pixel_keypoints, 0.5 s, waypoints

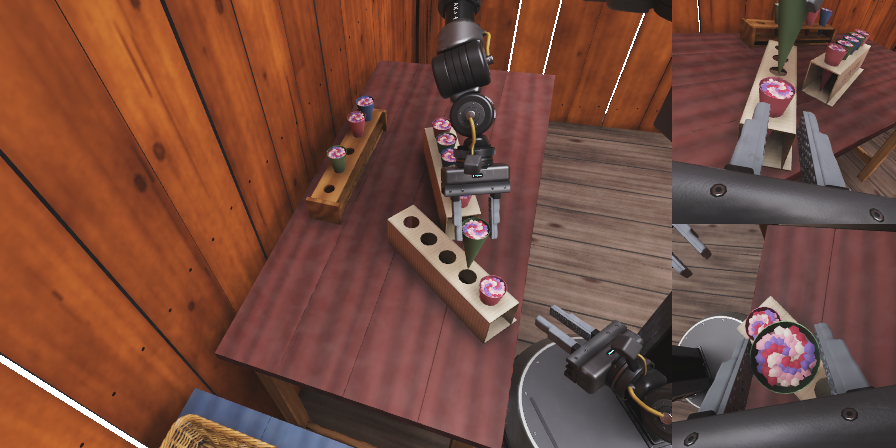R 253 16 828, 9 97 22, -99 7 10, 50. L 362 160 772, -50 -45 74, 84 -46 28, 24. Base. Camera 899, -12 -65 -75

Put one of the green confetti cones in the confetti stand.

R632448545651539544617542543 L779712500721629500702650500 B500500500
